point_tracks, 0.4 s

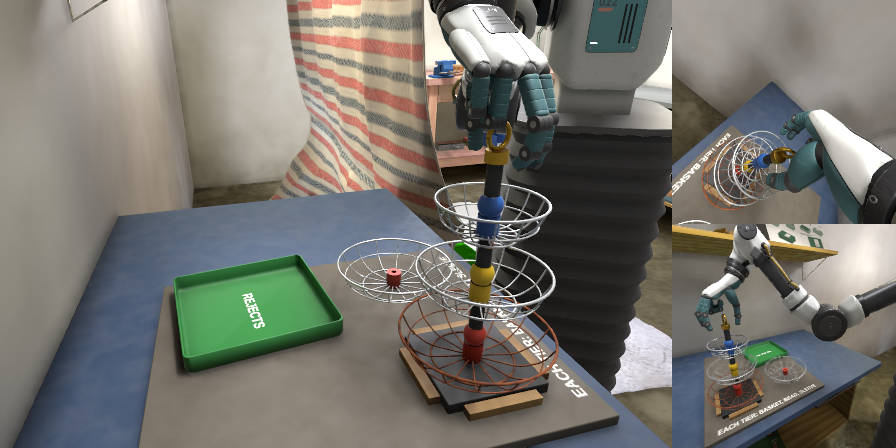R 171 -81 484, 2 92 40, 37 36 -85, 64, tips 15 8 125, 24 87 126, 6 87 126, -10 41 64, -21 39 58. Base. Camera 1290, -2 -92 -40
0: (514.9, 19.5, 0.437)
1: (474.1, 136.9, 0.520)
2: (528.9, 154.8, 0.448)
3: (0.015, 0.008, 0.125)
4: (0.024, 0.087, 0.126)
5: (0.006, 0.087, 0.126)
6: (-0.010, 0.041, 0.064)
7: (-0.021, 0.039, 0.058)
base: (0.000, 0.000, 0.000)

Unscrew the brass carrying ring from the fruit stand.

0: (521.2, 12.8, 0.428)
1: (473.4, 131.6, 0.520)
2: (542.5, 153.1, 0.432)
3: (0.015, -0.002, 0.125)
4: (0.024, 0.095, 0.125)
5: (0.006, 0.095, 0.125)
6: (-0.010, 0.040, 0.066)
7: (-0.021, 0.039, 0.059)
